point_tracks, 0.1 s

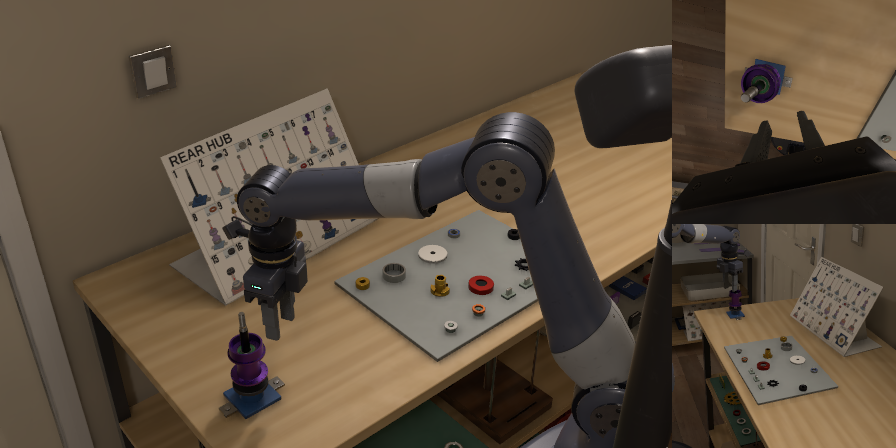R -85 150 1216, 4 84 54, 40 -51 77, 39. Base. Camera 938, -4 -84 -54
0: (273.1, 256.7, 1.151)
1: (270.3, 332.8, 1.193)
2: (287.7, 309.5, 1.238)
base: (0.000, 0.000, 0.000)

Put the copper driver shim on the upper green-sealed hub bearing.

0: (309.5, 258.9, 1.158)
1: (304.3, 333.4, 1.202)
2: (322.8, 312.2, 1.243)
